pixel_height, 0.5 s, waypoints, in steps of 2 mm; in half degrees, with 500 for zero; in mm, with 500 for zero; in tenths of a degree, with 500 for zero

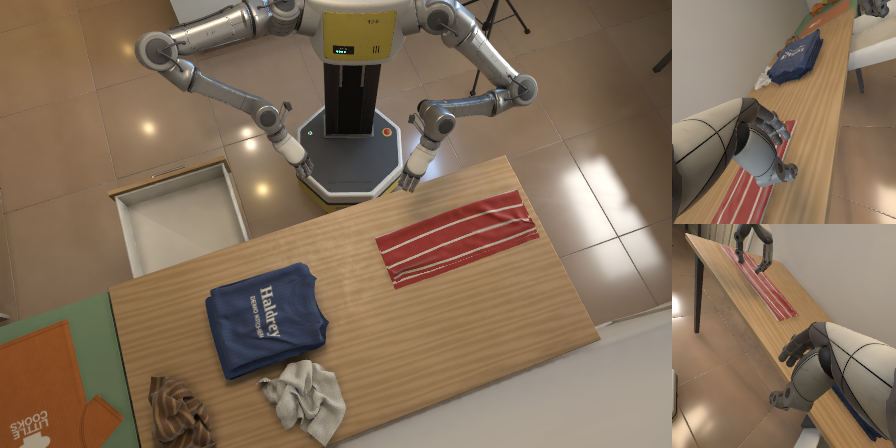R -119 1487 730, 0 100 0, 72 0 -70, 49, tips 13 18 134, 25 83 135, 7 84 135, -11 84 131. L 246 1507 690, -4 100 -7, 48 8 87, 40, tips 14 -23 134, 25 -79 135, 6 -79 135, -12 -79 131. Base. Camera 2459, 0 94 33, 100 0 0

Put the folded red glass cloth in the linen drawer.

R298164486500500500501t500500500i500500500m500500500r500500500 L408177476500500500501t500500500i500500500m500500500r500500500 B520640490
